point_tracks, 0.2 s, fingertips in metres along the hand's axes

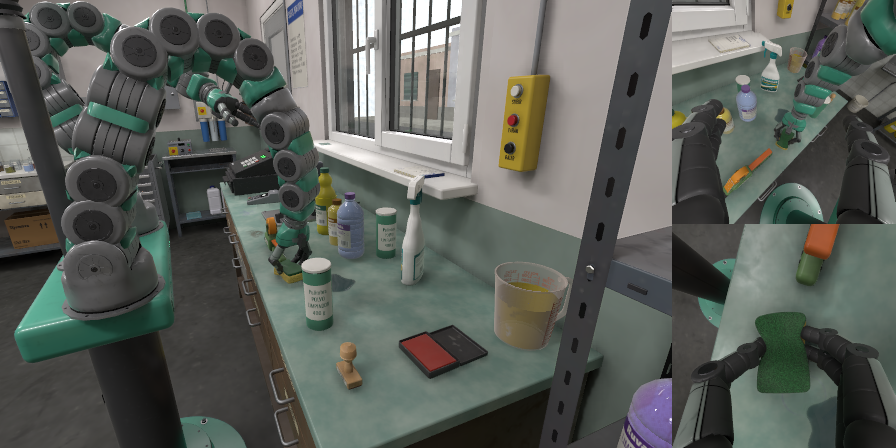R -130 116 989, -19 81 56, 75 -25 61, 34, tips 0 -25 145, 12 25 146, -12 26 146. L -228 -271 981, 77 58 -25, -41 17 -90, 126, tips 0 75 145, 12 -74 147, -12 -74 147. Camera 464, -4 -94 -34
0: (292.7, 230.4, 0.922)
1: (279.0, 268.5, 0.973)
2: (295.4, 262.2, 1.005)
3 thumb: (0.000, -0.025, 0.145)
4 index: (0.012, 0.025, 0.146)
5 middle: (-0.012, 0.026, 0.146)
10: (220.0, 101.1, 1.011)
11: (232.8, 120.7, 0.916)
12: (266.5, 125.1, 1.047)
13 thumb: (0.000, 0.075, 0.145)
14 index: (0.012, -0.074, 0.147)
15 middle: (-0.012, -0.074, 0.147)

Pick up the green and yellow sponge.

0: (293.0, 224.4, 0.914)
1: (281.3, 262.1, 0.970)
2: (294.3, 257.5, 0.995)
3 thumb: (0.000, -0.026, 0.145)
4 index: (0.012, 0.025, 0.147)
5 middle: (-0.012, 0.025, 0.146)
10: (219.9, 101.1, 1.011)
11: (232.8, 120.7, 0.916)
12: (266.4, 125.1, 1.047)
